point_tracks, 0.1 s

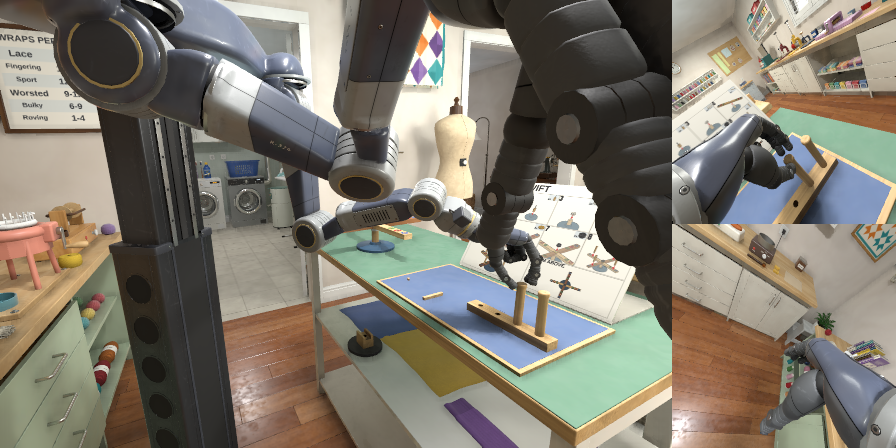R 93 14 113, 6 97 23, 15 21 -97, 96, tips 15 -12 123, 21 106 124, 4 106 125, -13 107 122, -28 104 102. L 358 108 617, 35 94 7, -93 34 14, 18, tips 15 -30 124, 24 -63 126, 6 -63 126, -10 -40 66, -21 -39 60. Base. Camera 375, -4 -97 -22
0: (652.5, -155.7, 0.086)
1: (494.1, 226.7, 0.169)
2: (900.5, 372.9, 0.057)
3: (0.015, -0.012, 0.123)
4: (0.021, 0.106, 0.124)
5: (0.004, 0.106, 0.125)
6: (-0.013, 0.107, 0.122)
7: (-0.028, 0.104, 0.102)
10: (500.6, 220.7, 0.609)
11: (510.2, 281.8, 0.620)
12: (529.9, 275.7, 0.614)
13: (0.015, -0.030, 0.124)
14: (0.024, -0.063, 0.126)
15: (0.006, -0.063, 0.126)
16: (-0.010, -0.040, 0.066)
17: (-0.021, -0.039, 0.060)
base: (0.000, 0.000, 0.000)

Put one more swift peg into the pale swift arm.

0: (651.6, -155.2, 0.086)
1: (493.7, 226.6, 0.169)
2: (898.6, 371.7, 0.057)
10: (500.0, 229.1, 0.613)
11: (511.5, 289.1, 0.623)
12: (527.2, 284.3, 0.619)
13: (0.015, -0.033, 0.124)
14: (0.024, -0.058, 0.126)
15: (0.006, -0.058, 0.126)
16: (-0.010, -0.041, 0.066)
